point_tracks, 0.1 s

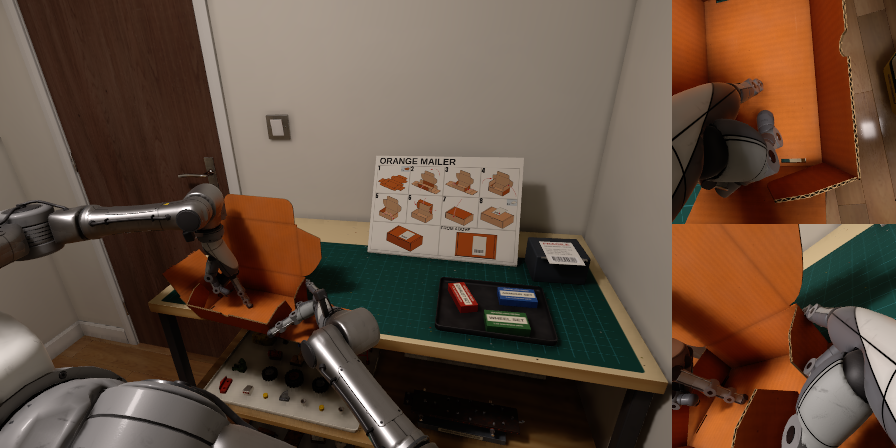R -122 198 886, -90 22 37, 29 -33 90, 104, tips 6 -30 123, 29 155 105, 6 43 69, -12 38 109. L -320 171 940, -55 79 27, -83 -47 -31, 0, tips 29 -91 94, 29 -158 101, 5 -43 69, -11 -41 64. Base. Camera 1419, -7 -91 -41
0: (328.8, 300.8, 0.841)
1: (270.8, 323.5, 0.831)
2: (293.0, 295.3, 0.942)
3: (0.006, -0.030, 0.123)
4: (0.029, 0.155, 0.105)
5: (0.006, 0.043, 0.069)
6: (-0.012, 0.038, 0.109)
10: (227.9, 255.0, 0.908)
11: (201.1, 290.9, 0.937)
12: (208.7, 294.2, 0.943)
13: (0.029, -0.091, 0.094)
14: (0.029, -0.158, 0.101)
15: (0.005, -0.043, 0.069)
16: (-0.011, -0.041, 0.064)
base: (0.000, 0.000, 0.000)

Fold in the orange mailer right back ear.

0: (327.7, 300.6, 0.844)
1: (269.9, 323.5, 0.832)
2: (291.7, 295.7, 0.944)
3: (0.008, -0.017, 0.130)
4: (0.028, 0.149, 0.110)
6: (-0.012, 0.039, 0.110)
10: (229.6, 260.1, 0.915)
11: (199.5, 293.7, 0.940)
12: (206.7, 297.4, 0.947)
14: (0.028, -0.156, 0.104)
